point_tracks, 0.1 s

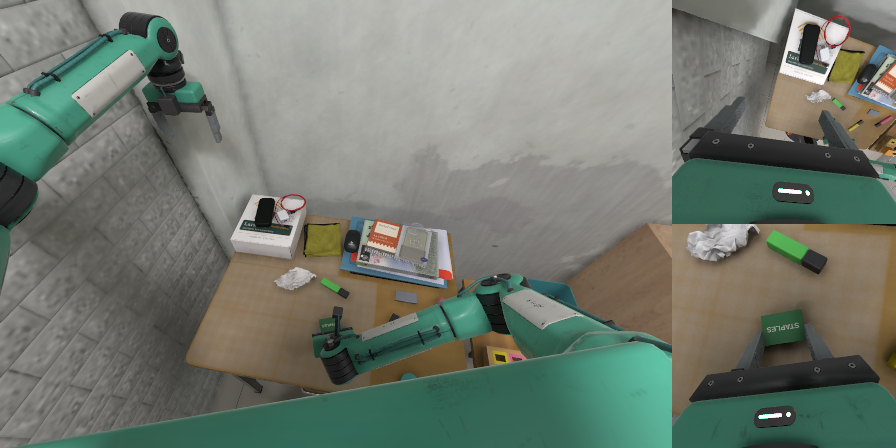R -16 315 824, -12 4 99, 98 -13 12, 59. L -349 -217 675, -1 63 78, 100 5 -3, 110. Base. Head -8 50. Camera 858, 0 -63 -77
0: (334.2, 344.6, 0.705)
1: (316.5, 331.0, 0.819)
2: (342.5, 326.2, 0.829)
10: (170.4, 84.4, 0.582)
11: (218.7, 135.6, 0.673)
12: (166.5, 133.3, 0.677)
base: (0.000, 0.000, 0.000)
head: (-0.146, 0.880)

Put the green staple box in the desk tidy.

0: (334.4, 344.2, 0.701)
1: (318.0, 330.2, 0.816)
2: (341.3, 325.9, 0.824)
10: (170.4, 84.4, 0.582)
11: (218.7, 135.6, 0.674)
12: (166.5, 133.3, 0.677)
